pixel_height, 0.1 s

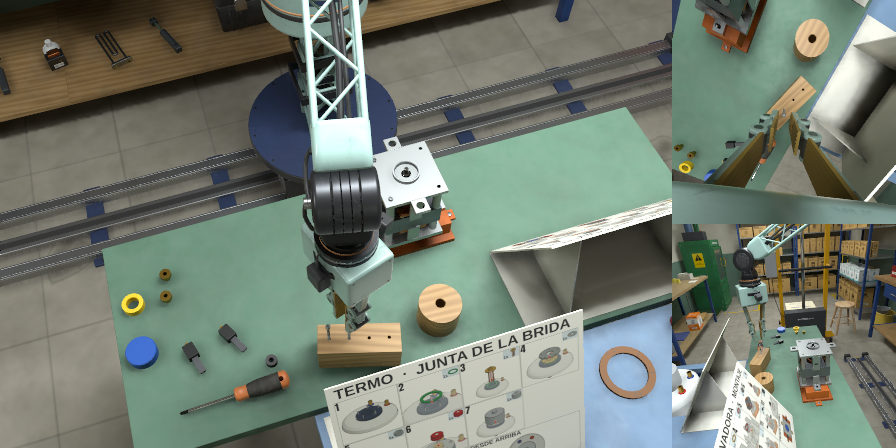R -12 1111 524, 0 100 0, 59 0 -81, 23. Base. Camera 1286, -2 85 53, 100 3 0

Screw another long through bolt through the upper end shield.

R347313169500500500500 B500500500
